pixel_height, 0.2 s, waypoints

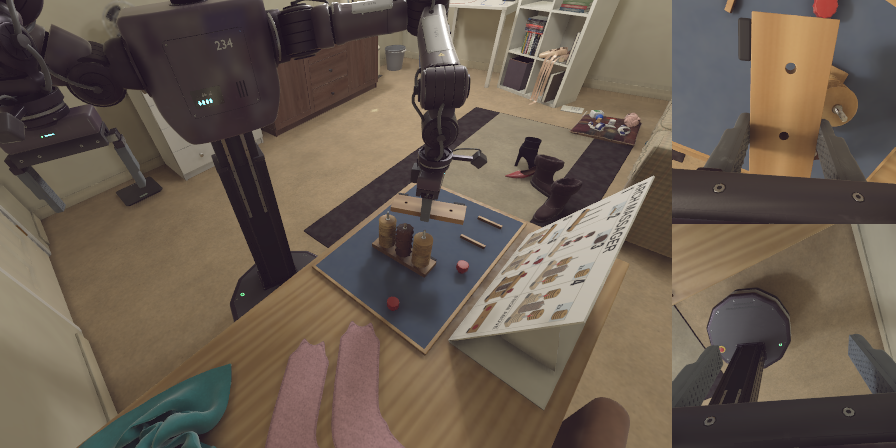R -404 265 398, 0 100 0, -90 0 -43, 110. L 179 502 574, 0 100 0, -39 0 -92, 54. Base. Camera 662, -6 68 73, 100 9 0

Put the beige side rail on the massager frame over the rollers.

R098190397500500500500 L410209167501532500490 B500500500
